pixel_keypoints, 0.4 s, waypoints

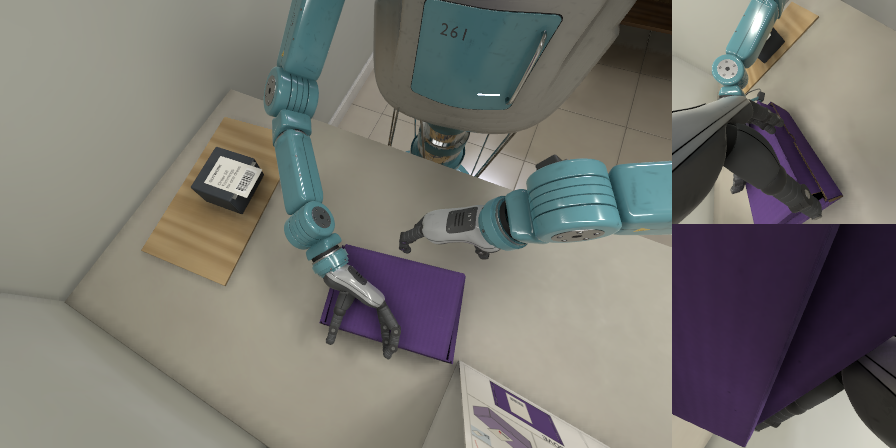R 39 207 532, -10 99 7, 97 11 -21, 86, tips 15 -2 126, 20 97 126, 4 99 125. L 183 39 507, 23 45 86, 93 15 -33, 96, tips 15 12 123, 21 -106 124, 2 -108 125. Base. Camera 657, -10 -37 -93

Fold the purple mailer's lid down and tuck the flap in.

R515550415477636469541663444t500495498i501503499m500502500 L605525550636578540566559537t500499500i500500500m502502500
